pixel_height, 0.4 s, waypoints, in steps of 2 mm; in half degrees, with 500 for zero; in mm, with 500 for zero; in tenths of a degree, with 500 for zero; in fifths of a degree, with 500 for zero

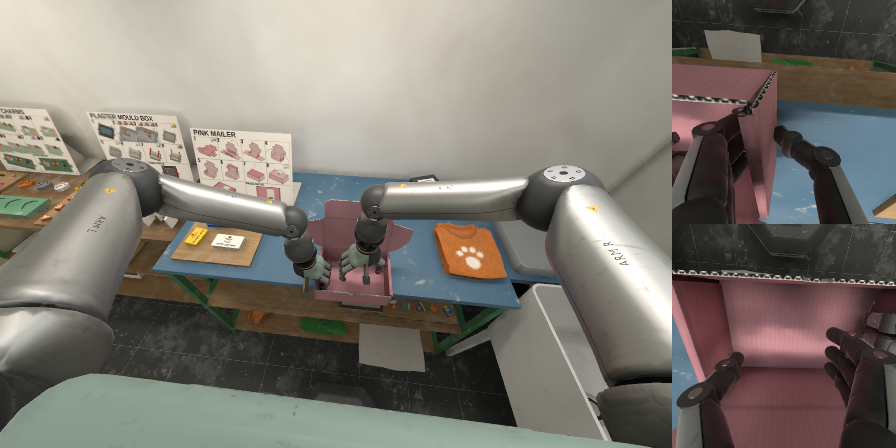R 79 649 361, -2 100 5, -100 -2 -3, 94, tips 0 -56 145, 23 55 147, 0 56 147, -23 56 147. L -72 689 360, 7 98 16, -99 5 13, 3, tips 0 -5 142, 23 -26 145, 0 -26 145, -23 -25 145. Base. Head 6 49. Camera 1539, 0 76 65, 100 0 0

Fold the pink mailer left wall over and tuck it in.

R356265466521425504504t500498500i500501500m500502500r500502500 L313277424500500500497t500478483i500512497m500512497r500514496 B500500500 E501500
